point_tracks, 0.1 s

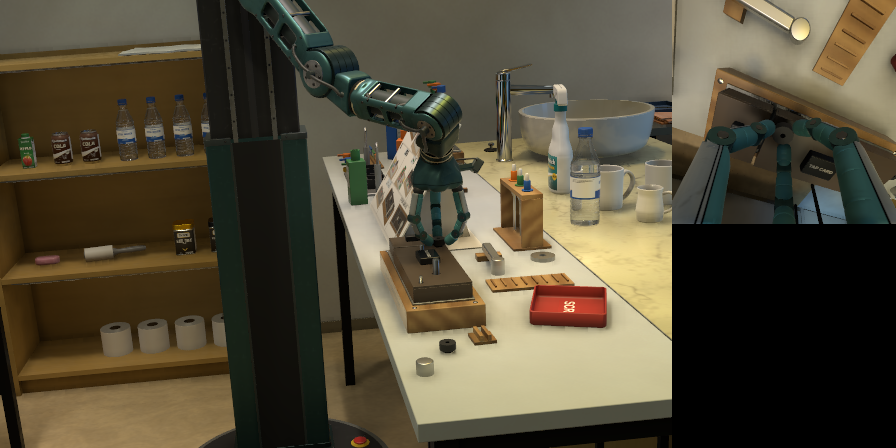R 189 22 1630, 6 96 26, -3 26 -96, 25, tips 0 -21 152, 18 10 152, -18 10 152. Base. Camera 1373, -7 -96 -26
0: (435.5, 171.2, 1.598)
1: (436.4, 231.5, 1.651)
2: (438.4, 238.2, 1.608)
3: (0.000, -0.021, 0.152)
4: (0.018, 0.010, 0.152)
5: (-0.018, 0.010, 0.152)
base: (0.000, 0.000, 0.000)

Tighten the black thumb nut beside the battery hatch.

0: (435.7, 172.9, 1.599)
1: (434.0, 233.5, 1.650)
2: (441.8, 239.1, 1.612)
3: (0.000, -0.022, 0.152)
4: (0.014, 0.008, 0.152)
5: (-0.014, 0.008, 0.152)
